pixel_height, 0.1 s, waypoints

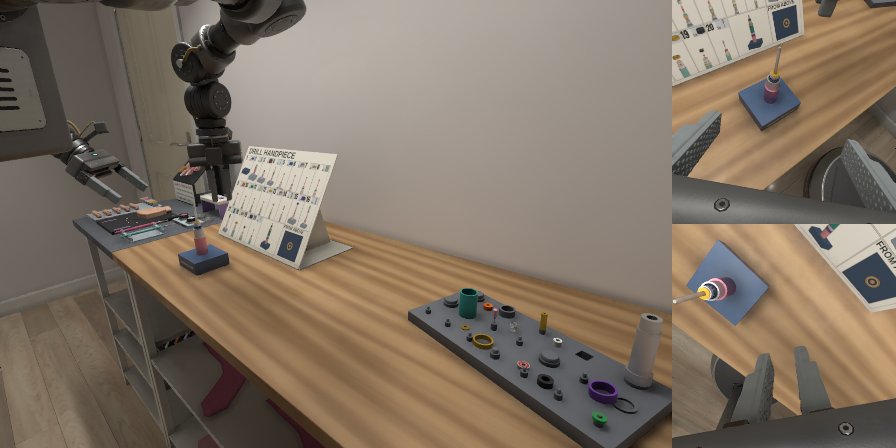R -273 193 848, 0 100 0, 98 0 18, 20. L -506 181 883, 74 68 -1, -2 0 -100, 110. Camera 390, -2 31 95, 100 5 0

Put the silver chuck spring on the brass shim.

R247203184499497500500 L128190211500499501500
